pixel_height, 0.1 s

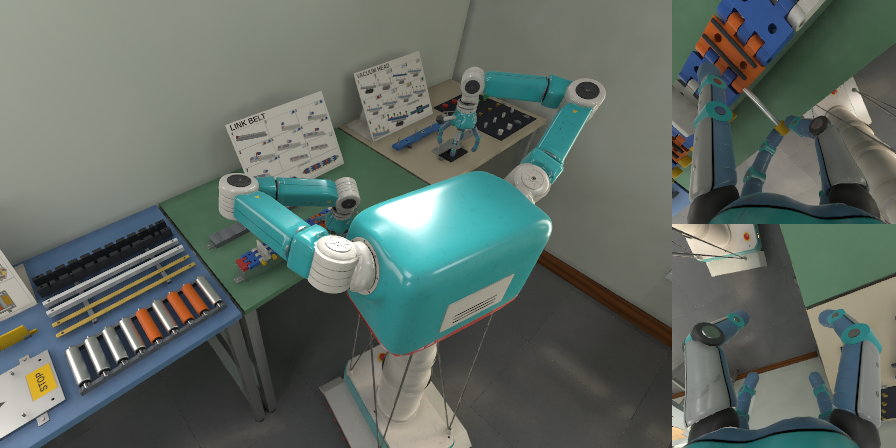R 418 702 1109, 2 100 0, 44 -1 90, 96, tips 0 -55 123, 55 0 123, 0 54 123, -55 0 123. L 13 890 855, -14 97 17, 75 -1 66, 7, tips 0 10 123, 83 0 119, 0 -10 123, -76 0 122. Base. Camera 951, 2 70 72, 100 -2 0

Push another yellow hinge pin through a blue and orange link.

R456143249500500500501t500500500i500500500m500500500 L332235062500500500493t500486492i502500499m500518489r500500500
